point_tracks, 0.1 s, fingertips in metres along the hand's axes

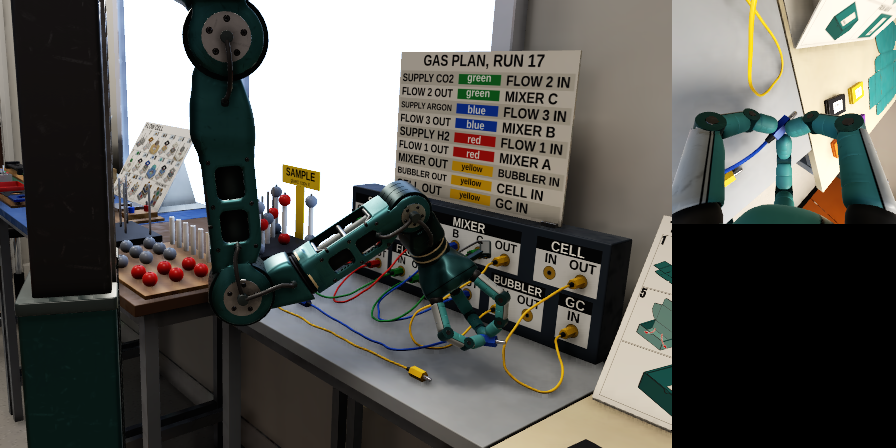R 232 176 975, 53 83 -19, -14 -13 -98, 13, tips 0 -17 136, 10 6 134, -13 8 137. Base. Camera 456, 3 -97 -22
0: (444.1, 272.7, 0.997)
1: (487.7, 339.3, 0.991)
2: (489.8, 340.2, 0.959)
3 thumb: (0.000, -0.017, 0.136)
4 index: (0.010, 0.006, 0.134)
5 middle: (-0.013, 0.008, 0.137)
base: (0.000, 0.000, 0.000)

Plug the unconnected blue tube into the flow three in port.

0: (433.3, 254.7, 1.001)
1: (480.1, 316.2, 1.005)
2: (484.3, 316.1, 0.985)
3 thumb: (0.000, -0.013, 0.133)
4 index: (0.007, 0.004, 0.132)
5 middle: (-0.007, 0.004, 0.132)
